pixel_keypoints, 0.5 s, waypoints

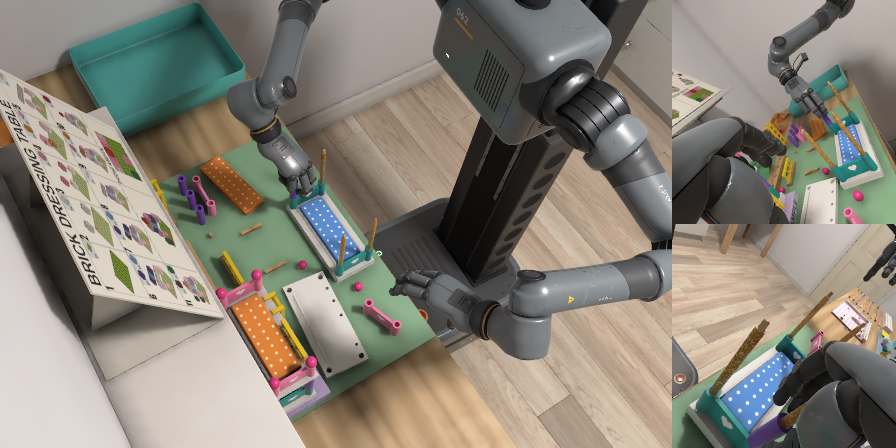R -90 -94 1532, -4 50 86, 74 60 -32, 34, tips 17 21 124, 26 72 125, 6 72 125, -13 40 67. L 168 139 1282, -33 28 90, 71 70 5, 96, tips 17 13 122, 29 -106 123, 6 -107 125, -18 -107 121. Base. Camera 1415, 6 -50 -86

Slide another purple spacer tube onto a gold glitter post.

R452350454446395457461415457t500500500i500500500m500500500r500500500 L623594500
